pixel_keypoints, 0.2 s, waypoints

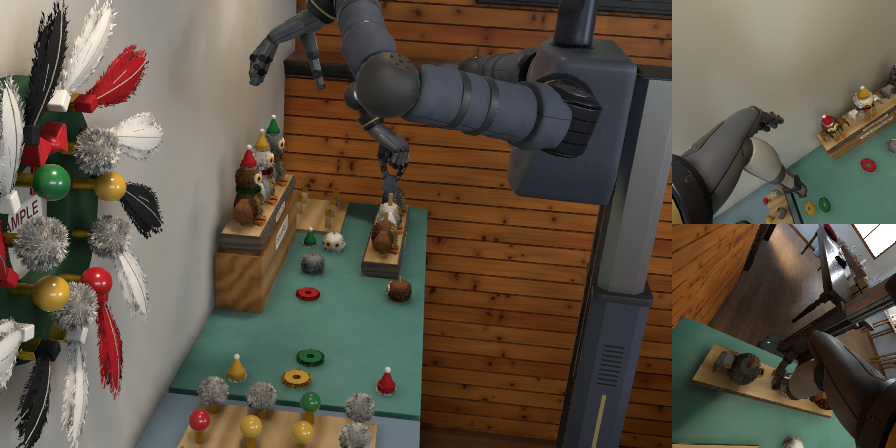R 144 -127 2044, -7 94 34, 94 18 -28, 4, tips 15 34 124, 15 61 125, 7 45 63, -10 42 56, -22 41 51. L -86 -265 1453, -5 93 37, 98 12 -16, 96, tips 15 12 123, 21 -106 124, 4 -106 125, -13 -107 122, -28 -104 102. Base. Camera 775, 5 -93 -37

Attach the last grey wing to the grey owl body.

R562365503554432501561434504t501514495i502487496m500500500r500500500l501500501 L455185500 B500500500
